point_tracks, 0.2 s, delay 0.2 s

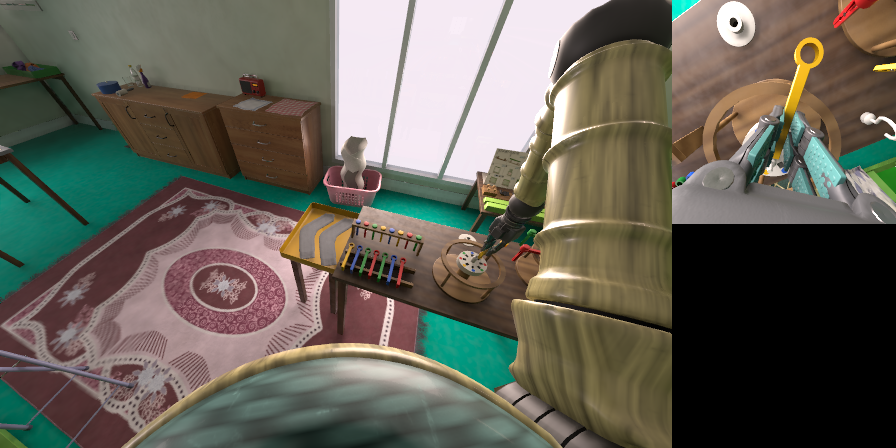R 599 96 879, 1 69 72, 42 65 -63, 11. Base. Head -8 46. Camera 871, 0 -69 -72
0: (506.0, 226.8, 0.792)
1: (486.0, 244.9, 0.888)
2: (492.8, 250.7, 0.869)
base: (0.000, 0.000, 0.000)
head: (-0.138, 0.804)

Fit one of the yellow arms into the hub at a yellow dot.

0: (505.4, 227.9, 0.796)
1: (486.7, 246.7, 0.889)
2: (491.0, 250.5, 0.877)
head: (-0.135, 0.805)
